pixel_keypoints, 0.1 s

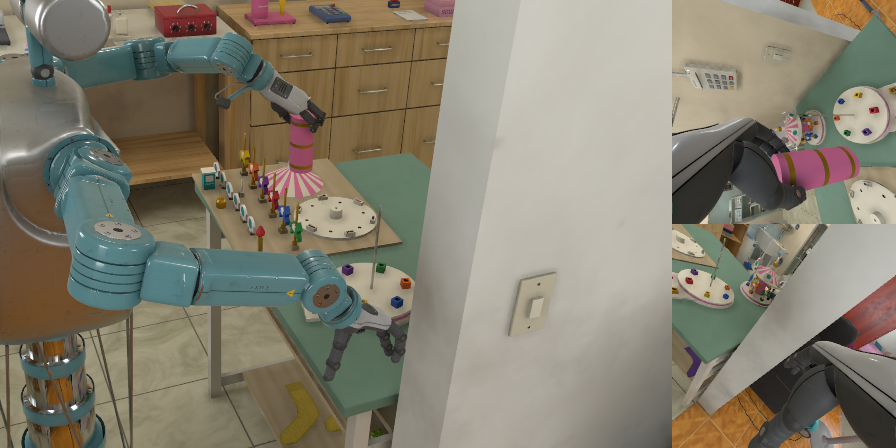R 40 218 1274, -7 87 50, 85 -21 49, 96, tips 15 -12 123, 21 106 124, 4 106 125. L -74 -218 1744, 24 40 89, -89 -27 36, 44, tips 14 -16 124, 21 -76 125, 4 -76 125. Base. Camera 1084, 7 -87 -50

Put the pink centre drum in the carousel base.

R531613499493722499554690499 L449303499455344498475352501t502480496i499513498m500508498 B554494467
